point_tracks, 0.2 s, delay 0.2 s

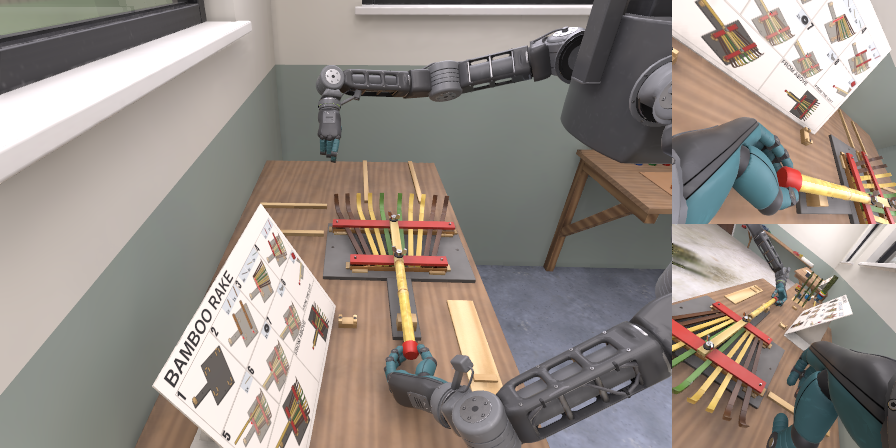R -5 -187 1172, 1 84 54, -4 54 -84, 25, tips 16 19 106, 16 75 108, 6 43 74, -10 40 66. L 139 242 757, 18 -29 94, 90 -33 -28, 22, tips 15 -27 124, 23 -64 125, 7 -63 125, -10 -43 56. Base. Camera 650, 0 -84 -54
0: (332.8, 118.0, 1.108)
1: (333.5, 155.6, 1.191)
2: (332.9, 161.7, 1.153)
3: (0.016, 0.019, 0.106)
4: (0.016, 0.075, 0.108)
5: (0.006, 0.043, 0.074)
6: (-0.010, 0.040, 0.066)
10: (408.6, 396.4, 0.644)
11: (420.0, 349.2, 0.751)
12: (398.8, 354.6, 0.762)
13: (0.015, -0.027, 0.124)
14: (0.023, -0.064, 0.125)
15: (0.007, -0.063, 0.125)
16: (-0.010, -0.043, 0.056)
base: (0.000, 0.000, 0.000)

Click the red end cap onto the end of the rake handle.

0: (332.9, 118.0, 1.108)
1: (333.6, 155.6, 1.191)
2: (332.9, 161.8, 1.153)
5: (0.006, 0.043, 0.075)
10: (408.0, 389.7, 0.654)
11: (415.6, 345.0, 0.762)
12: (401.9, 348.5, 0.770)
13: (0.018, -0.055, 0.114)
14: (0.021, -0.048, 0.120)
15: (0.006, -0.050, 0.120)
